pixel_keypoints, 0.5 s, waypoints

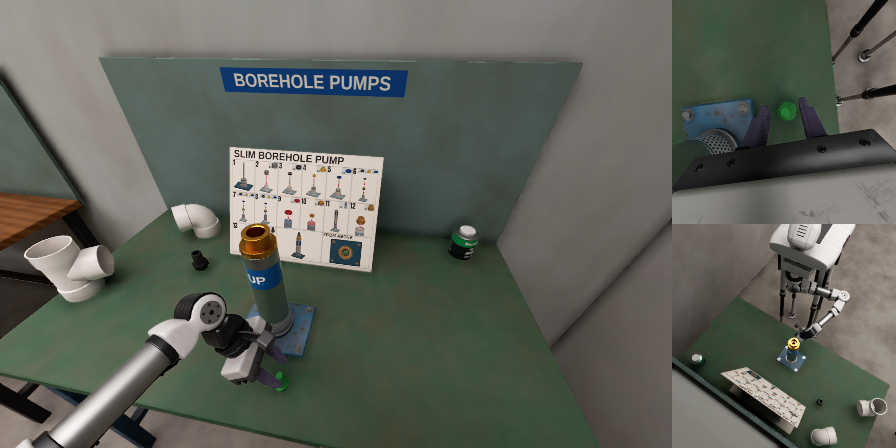R -124 315 550, 49 73 48, -9 59 -80, 40. Base. Head 5 36. Camera 648, 0 -81 -59

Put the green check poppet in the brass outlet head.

R407684528 B500500500
